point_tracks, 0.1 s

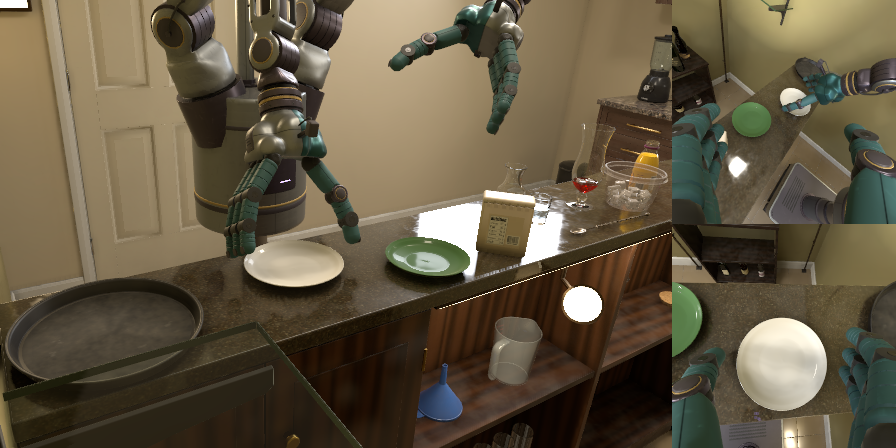R -71 22 1052, 14 99 -8, -86 8 -50, 202, tips 0 -117 232, 37 114 234, 0 114 234, -37 114 234. L 234 -283 1165, -54 77 -35, -84 -50 19, 202, tips 0 120 232, 37 -117 234, 0 -117 234, -37 -117 234. Camera 525, 5 -91 -40
0: (288.6, 171.9, 1.062)
1: (347.6, 230.2, 1.107)
2: (240.6, 240.5, 0.996)
3: (0.000, -0.117, 0.232)
4: (0.037, 0.114, 0.234)
5: (0.000, 0.114, 0.234)
6: (-0.037, 0.114, 0.234)
10: (475.1, 47.4, 1.208)
11: (402.3, 61.4, 1.186)
12: (497.0, 110.7, 1.144)
13: (0.000, 0.120, 0.232)
14: (0.037, -0.117, 0.234)
15: (0.000, -0.117, 0.234)
16: (-0.037, -0.117, 0.234)

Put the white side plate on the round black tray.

0: (289.6, 174.6, 1.061)
1: (348.6, 232.9, 1.107)
2: (241.6, 243.5, 0.996)
4: (0.037, 0.113, 0.235)
5: (0.000, 0.113, 0.235)
6: (-0.037, 0.113, 0.235)
10: (475.0, 47.4, 1.208)
11: (402.3, 61.4, 1.186)
12: (497.1, 110.7, 1.144)
